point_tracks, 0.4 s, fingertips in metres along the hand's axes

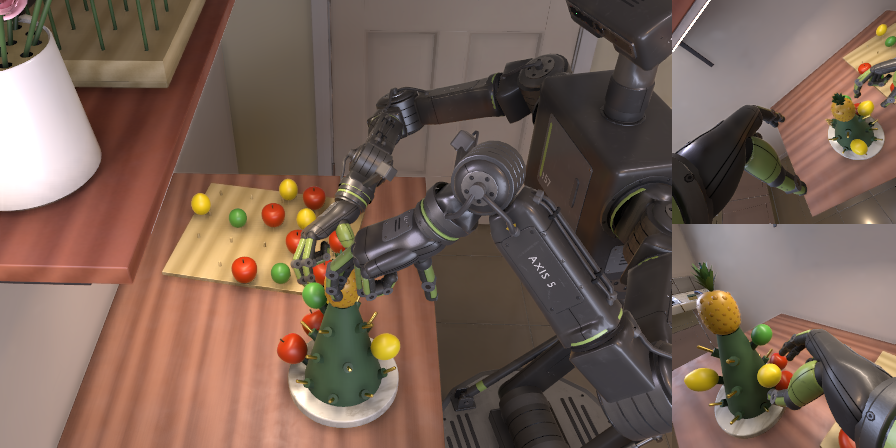R -8 95 1208, 11 99 -6, -93 8 -36, 57, tips 15 11 124, 24 82 126, 6 82 125, -10 41 61, -21 40 56. L 61 83 892, 2 75 66, 99 5 -9, 96, tips 15 11 123, 24 -105 124, 6 -105 125, -10 -40 66, -21 -39 60. Base. Camera 1015, -2 -75 -66
0: (322.5, 209.1, 1.215)
1: (351.0, 276.9, 1.221)
2: (308.9, 281.9, 1.194)
3 thumb: (0.015, 0.011, 0.124)
4 index: (0.024, 0.082, 0.126)
5 middle: (0.006, 0.082, 0.125)
6 ring: (-0.010, 0.041, 0.061)
7 little: (-0.021, 0.040, 0.056)
10: (386.0, 216.5, 0.812)
11: (430.1, 291.7, 0.887)
12: (337.3, 286.3, 0.897)
13 thumb: (0.015, 0.011, 0.123)
14 index: (0.024, -0.105, 0.124)
15 middle: (0.006, -0.105, 0.125)
16 ring: (-0.010, -0.040, 0.066)
17 little: (-0.021, -0.039, 0.060)
base: (0.000, 0.000, 0.000)

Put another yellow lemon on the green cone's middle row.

0: (303.9, 190.8, 1.259)
1: (325.1, 257.8, 1.275)
2: (283.4, 259.2, 1.253)
5 middle: (0.006, 0.083, 0.125)
6 ring: (-0.010, 0.041, 0.064)
7 little: (-0.021, 0.040, 0.058)
10: (386.1, 215.8, 0.813)
11: (430.0, 291.2, 0.887)
12: (337.2, 285.7, 0.897)
13 thumb: (0.015, 0.012, 0.123)
14 index: (0.024, -0.106, 0.124)
